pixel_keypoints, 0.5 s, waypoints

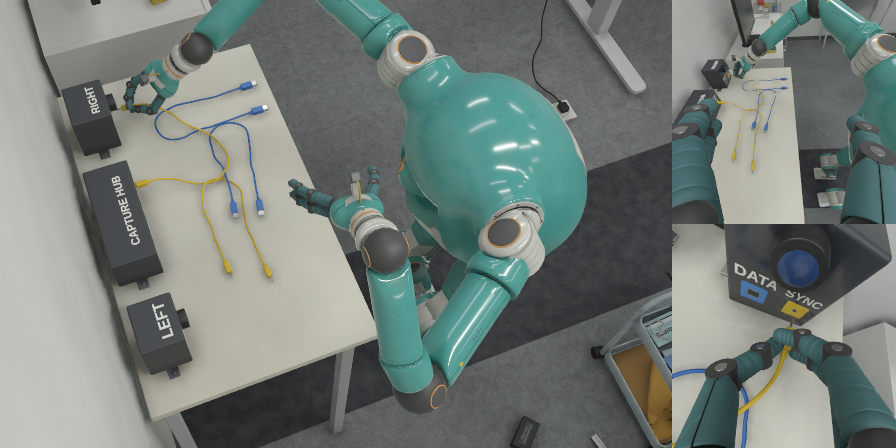R -483 -284 1931, -74 46 50, -54 -84 -1, 0, tips 0 -9 145, 12 -2 142, -12 13 146. L -2 -76 1452, -34 -50 79, 94 -24 25, 126, tips 0 75 145, 12 -74 147, -12 -74 147. Base. Camera 1621, 3 -48 -88

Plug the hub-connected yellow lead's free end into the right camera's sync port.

R326277501297328499291313499t500512494i500497498m500482491 L522484500 B500500500
